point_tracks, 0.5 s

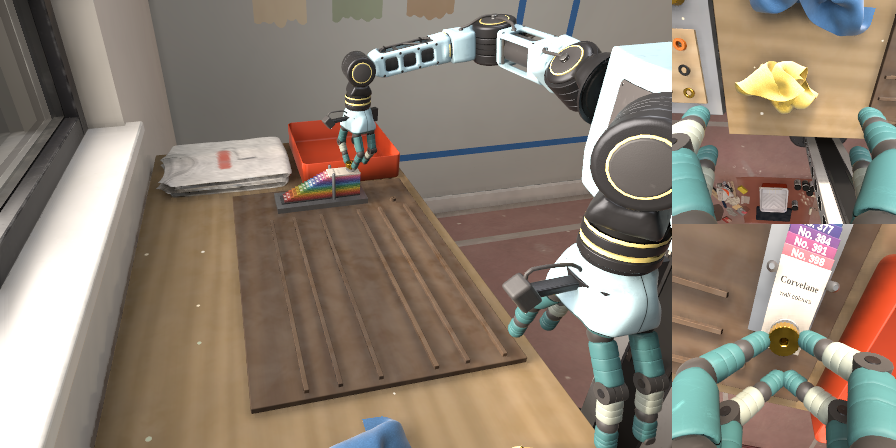R 52 -158 1218, 1 84 54, -50 -46 73, 20, tips 19 -18 130, 19 18 131, -19 5 130, -19 -6 130. L 220 136 457, 1 84 54, -25 -52 82, 112, tips 19 66 131, 19 -66 131, -19 -66 131, -19 66 131. Base. Camera 1434, -1 -84 -54
0: (356.8, 111.6, 1.153)
1: (360.5, 161.7, 1.203)
2: (351.8, 155.6, 1.233)
3: (0.019, -0.018, 0.130)
4: (0.019, 0.018, 0.131)
5: (-0.019, 0.005, 0.130)
6: (-0.019, -0.006, 0.130)
10: (610.5, 266.6, 0.393)
11: (532.5, 321.6, 0.511)
12: (625.3, 431.8, 0.403)
13: (0.019, 0.066, 0.131)
14: (0.019, -0.066, 0.131)
15: (-0.019, -0.066, 0.131)
16: (-0.019, 0.066, 0.131)
base: (0.000, 0.000, 0.000)

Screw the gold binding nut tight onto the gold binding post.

0: (355.4, 115.3, 1.135)
1: (351.1, 164.5, 1.192)
2: (358.4, 161.3, 1.207)
3: (0.019, -0.011, 0.128)
4: (0.019, 0.006, 0.127)
5: (-0.019, -0.004, 0.125)
6: (-0.019, 0.005, 0.124)
10: (610.5, 266.4, 0.393)
11: (532.3, 321.4, 0.511)
12: (625.0, 431.6, 0.403)
